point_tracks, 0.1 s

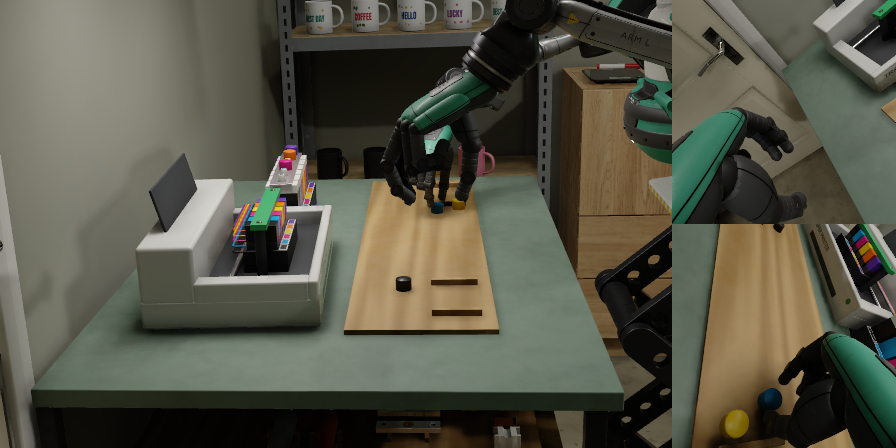R 190 -52 1812, 6 96 29, -55 27 -79, 18, tips 15 24 124, 15 70 126, 6 44 74, -10 40 66, -21 39 60. L 111 -38 1067, 5 96 29, 99 -2 -10, 43, tips 15 -18 125, 24 -76 125, 6 -76 125, -10 -40 66, -21 -39 59. Base. Camera 528, -4 -96 -29
0: (433.5, 133.4, 1.777)
1: (439.8, 193.2, 1.827)
2: (430.6, 198.2, 1.797)
3: (0.015, 0.024, 0.124)
4: (0.015, 0.070, 0.126)
5: (0.006, 0.044, 0.074)
6: (-0.010, 0.040, 0.066)
7: (-0.021, 0.039, 0.060)
10: (432.4, 81.3, 1.032)
11: (462.6, 188.2, 1.064)
12: (406.0, 189.4, 1.070)
13: (0.015, -0.018, 0.125)
14: (0.024, -0.076, 0.125)
15: (0.006, -0.076, 0.125)
16: (-0.010, -0.040, 0.066)
17: (-0.021, -0.039, 0.059)
base: (0.000, 0.000, 0.000)

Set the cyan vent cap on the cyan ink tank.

0: (433.9, 138.2, 1.780)
1: (439.4, 198.2, 1.827)
2: (431.6, 202.5, 1.802)
3: (0.015, 0.028, 0.124)
4: (0.015, 0.065, 0.126)
6: (-0.010, 0.040, 0.065)
7: (-0.021, 0.040, 0.059)
10: (432.5, 81.3, 1.032)
11: (462.6, 188.2, 1.064)
12: (406.2, 189.4, 1.070)
14: (0.023, -0.075, 0.125)
